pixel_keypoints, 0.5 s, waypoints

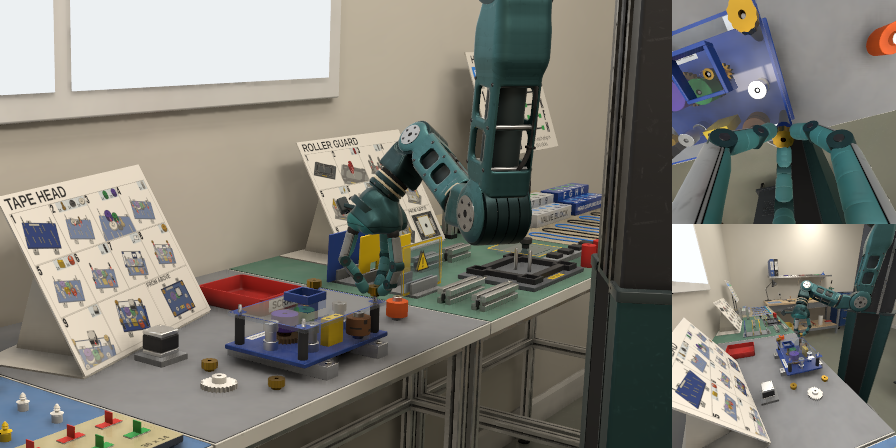R 65 101 1846, -3 98 19, 99 0 15, 19, tips 0 -18 151, 15 8 151, -17 10 151. Base. Camera 1401, 3 -98 -19

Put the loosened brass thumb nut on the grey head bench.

R539452499529558500544559499t500509496i488493494m513492493 B500500500
